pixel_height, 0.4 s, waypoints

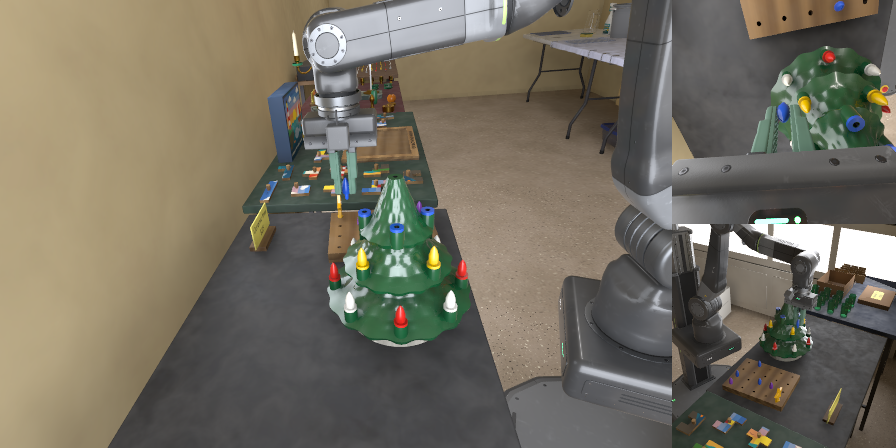R -8 264 583, 0 100 0, 99 0 -12, 13. Base. Camera 478, -5 50 86, 100 9 0

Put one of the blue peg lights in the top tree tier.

R368174273500498501487 B500500500
